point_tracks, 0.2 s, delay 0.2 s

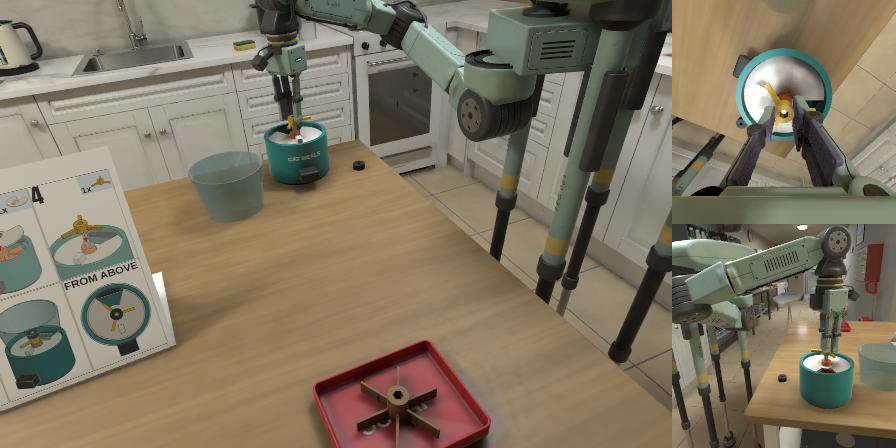R -102 -261 976, 8 82 56, -75 -32 57, 22. Base. Camera 481, -7 -82 -56
0: (283.8, 57.0, 0.909)
1: (297.7, 112.5, 0.964)
2: (285.1, 109.4, 0.988)
base: (0.000, 0.000, 0.000)

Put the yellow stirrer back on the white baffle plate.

0: (284.5, 61.8, 0.914)
1: (296.7, 116.3, 0.972)
2: (287.0, 113.9, 0.991)
